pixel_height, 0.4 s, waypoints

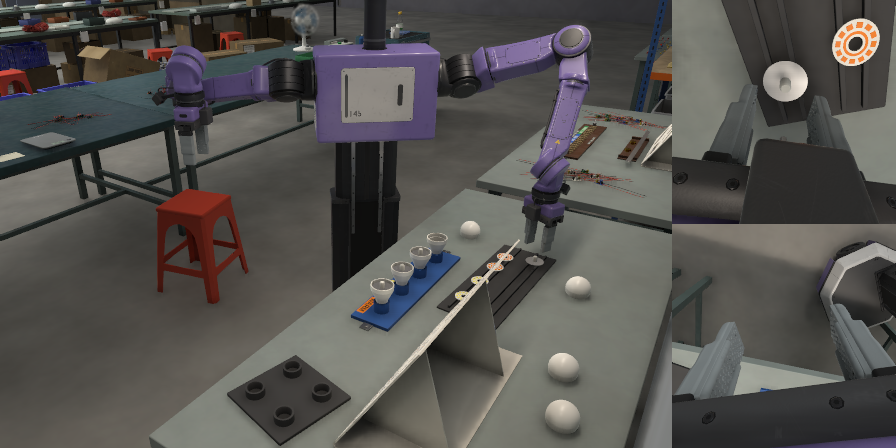R -344 443 1320, 0 100 0, 16 0 99, 75. L 527 697 1327, 0 100 0, -47 0 88, 46. Base. Camera 770, 0 43 90, 100 1 0

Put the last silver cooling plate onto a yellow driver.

R195153327 L534255033501500500477 B500500500
